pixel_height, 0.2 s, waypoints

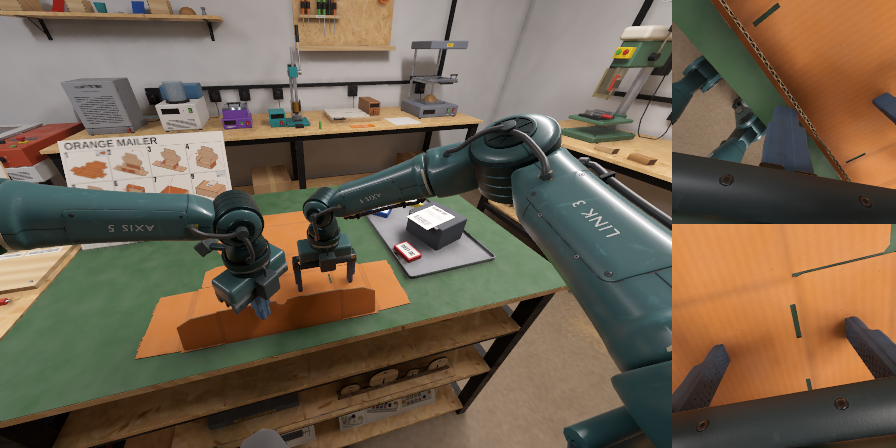R -26 458 413, 0 100 1, 97 0 23, 110. L -135 398 288, 0 100 1, 56 -1 83, 0. Base. Camera 472, 0 58 82, 100 0 0

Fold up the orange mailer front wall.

R325285001499499500501 L259305060499553500500 B500500500
